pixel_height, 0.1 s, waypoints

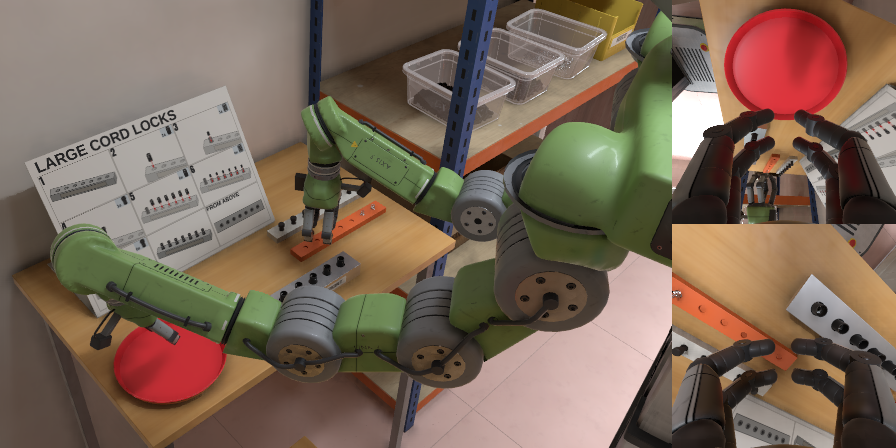R 9 879 1032, 0 100 0, -15 0 -99, 15, tips 18 -16 130, 18 15 130, -18 15 130, -18 -15 130. L -238 839 754, 24 89 39, -85 0 52, 21, tips 18 19 146, 18 -19 146, -18 -18 146, -18 19 147. Base. Camera 943, 3 64 77, 100 -4 0

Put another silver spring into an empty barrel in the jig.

R351202055500501500501t500500500i500500500m500500500r500501500 L165320104500498500501t500501500i500500500m500500500r500500500 B499500500
